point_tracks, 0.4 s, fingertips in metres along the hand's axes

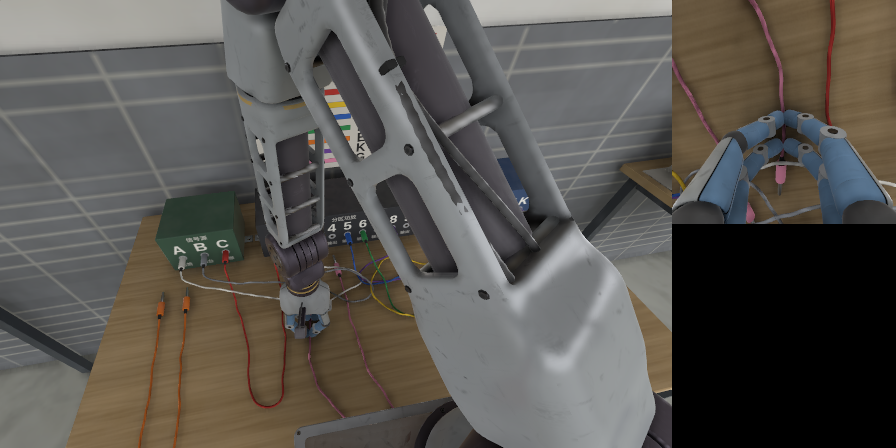R -57 212 653, 2 71 71, -100 2 0, 0, tips 18 -6 149, 18 6 148, -18 6 147, -18 -9 147. Base. Head -10 47. Camera 637, 0 -68 -73
0: (303.5, 291.5, 0.568)
1: (313.2, 322.1, 0.653)
2: (303.9, 322.3, 0.653)
3 thumb: (0.018, -0.006, 0.149)
4 index: (0.018, 0.006, 0.148)
5 middle: (-0.018, 0.006, 0.147)
6 ring: (-0.018, -0.009, 0.147)
base: (0.000, 0.000, 0.000)
head: (-0.171, 0.816)

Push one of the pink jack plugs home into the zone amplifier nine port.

0: (291.2, 324.1, 0.526)
1: (303.3, 351.7, 0.612)
2: (293.4, 351.1, 0.613)
3 thumb: (0.018, 0.000, 0.146)
4 index: (0.018, 0.001, 0.146)
5 middle: (-0.018, 0.000, 0.146)
6 ring: (-0.018, -0.002, 0.147)
